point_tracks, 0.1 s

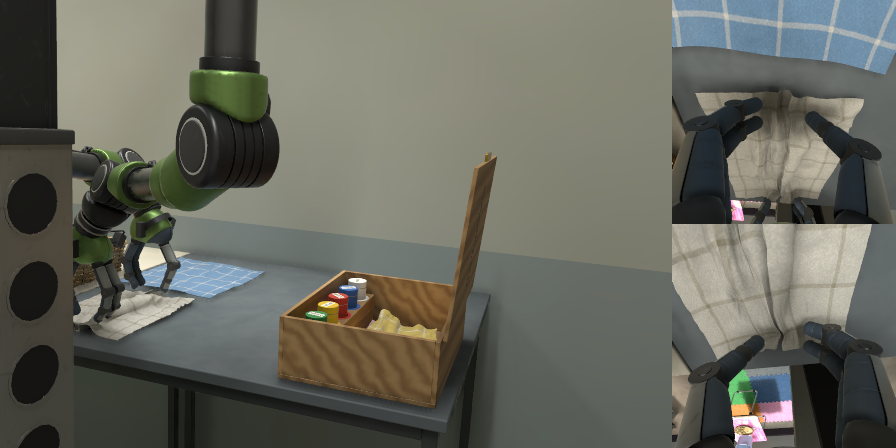R -436 151 1078, -4 98 18, 94 10 -33, 43, tips 0 -31 146, 12 29 146, -12 29 147. L -384 120 1265, -7 98 19, 94 12 -32, 47, tips 0 33 146, 12 -32 147, -12 -31 147. Base. Camera 1200, 5 -98 -18
0: (86.5, 241.9, 1.057)
1: (74.2, 305.7, 1.089)
2: (102.9, 310.9, 1.068)
3: (0.000, -0.031, 0.146)
4: (0.012, 0.029, 0.146)
5: (-0.012, 0.029, 0.147)
10: (150.6, 224.3, 1.243)
11: (163.6, 283.5, 1.254)
12: (136.5, 278.5, 1.276)
13: (0.000, 0.033, 0.146)
14: (0.012, -0.032, 0.147)
15: (-0.012, -0.031, 0.147)
base: (0.000, 0.000, 0.000)

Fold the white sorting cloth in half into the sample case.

0: (86.7, 245.5, 1.059)
1: (74.1, 309.0, 1.090)
2: (103.2, 314.4, 1.070)
4: (0.012, 0.030, 0.146)
5: (-0.012, 0.030, 0.147)
10: (150.5, 227.4, 1.246)
11: (163.9, 286.5, 1.256)
12: (136.4, 281.6, 1.278)
13: (0.000, 0.034, 0.146)
15: (-0.012, -0.032, 0.147)
